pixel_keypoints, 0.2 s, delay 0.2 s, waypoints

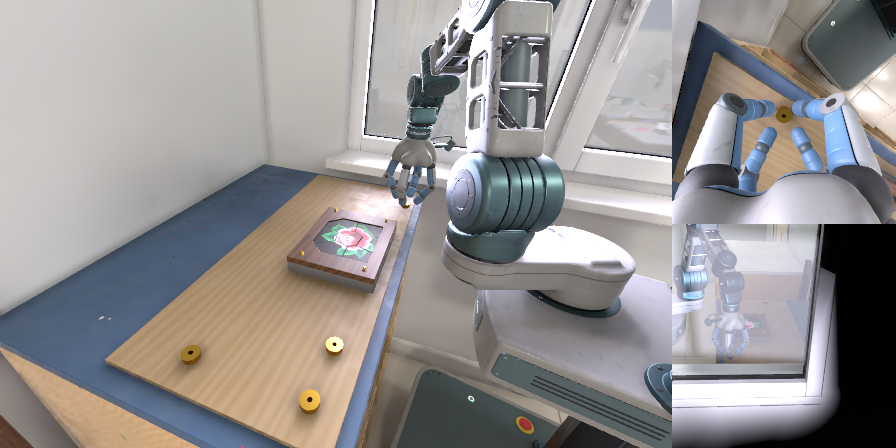R 192 -77 825, -4 86 51, -52 42 -74, 38, tips 0 -28 157, 28 0 157, 0 28 157, -28 0 157. Base. Camera 393, 4 -86 -51

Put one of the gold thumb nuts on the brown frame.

R576398507573455510565468503t500499500i500500500m500500500r500500500 B500500500
